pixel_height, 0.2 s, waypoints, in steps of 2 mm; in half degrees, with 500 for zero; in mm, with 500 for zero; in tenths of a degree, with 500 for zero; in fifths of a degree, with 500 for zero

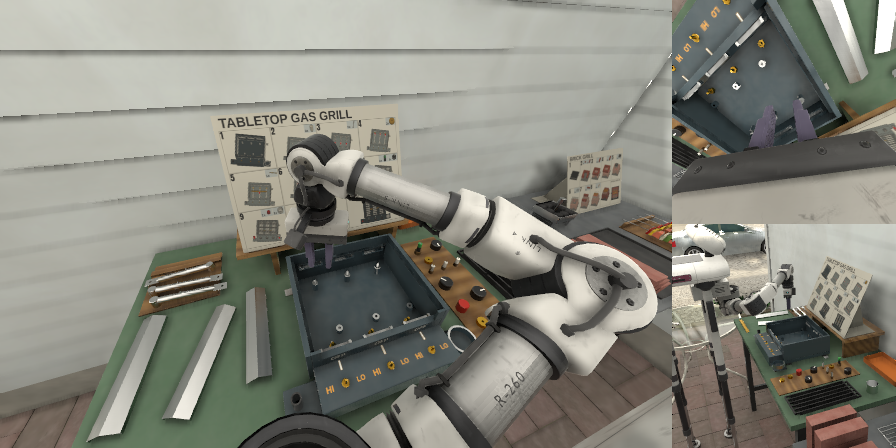R -34 358 329, 0 100 0, -100 0 10, 26. Base. Head -19 38. Camera 1442, 0 62 79, 100 0 0

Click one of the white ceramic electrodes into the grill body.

R344255536500509500500 B500500500
